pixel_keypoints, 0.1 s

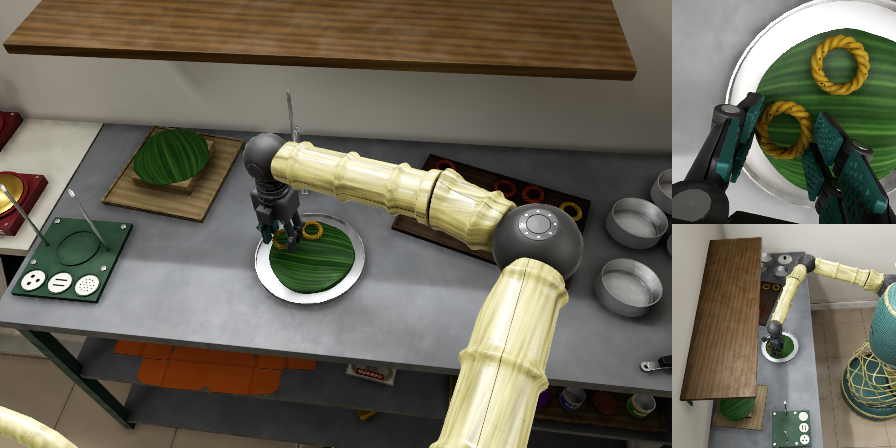R -114 24 1132, 4 62 78, 90 32 -30, 47. Base. Camera 958, -4 -62 -78

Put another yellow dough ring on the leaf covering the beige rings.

R439461501434509500459523502 B500500500
